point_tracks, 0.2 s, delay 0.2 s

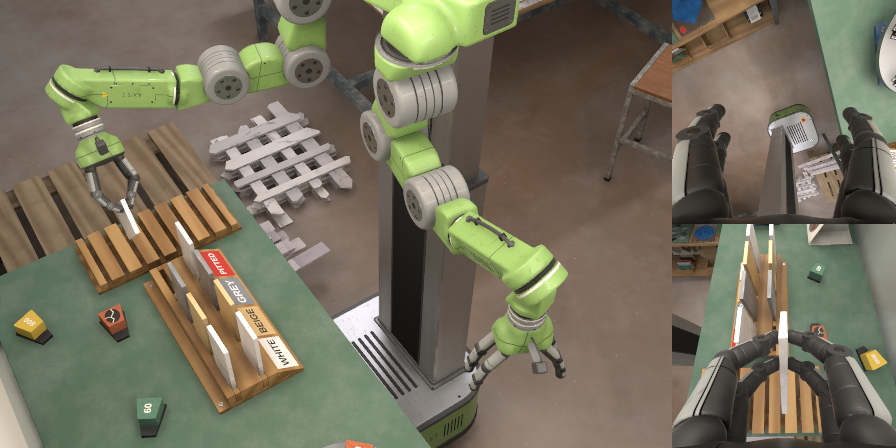R -434 -39 1716, 36 91 19, -85 41 -34, 3, tips 18 -10 146, 18 9 146, -18 9 146, -18 -10 146. L 304 247 1436, 4 68 73, -99 13 -7, 126, tips 18 74 147, 18 -74 147, -18 -74 147, -18 74 147. Base. Camera 1447, -4 -68 -73
0: (97.1, 148.8, 1.693)
1: (126.9, 201.4, 1.720)
2: (116.4, 205.8, 1.712)
3: (0.018, -0.010, 0.146)
4: (0.018, 0.009, 0.146)
5: (-0.018, 0.009, 0.146)
6: (-0.018, -0.010, 0.146)
10: (522.6, 326.7, 1.347)
11: (471.8, 374.2, 1.431)
12: (555.5, 362.2, 1.441)
13: (0.018, 0.074, 0.147)
14: (0.018, -0.074, 0.147)
15: (-0.018, -0.074, 0.147)
16: (-0.018, 0.074, 0.147)
base: (0.000, 0.000, 0.000)

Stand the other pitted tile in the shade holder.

0: (115.5, 172.4, 1.766)
1: (145.1, 216.1, 1.732)
2: (136.1, 220.1, 1.725)
3: (0.018, 0.014, 0.132)
4: (0.018, -0.024, 0.124)
5: (-0.018, -0.027, 0.122)
6: (-0.018, 0.024, 0.125)
10: (522.9, 326.8, 1.348)
11: (472.1, 374.3, 1.431)
12: (555.7, 362.3, 1.441)
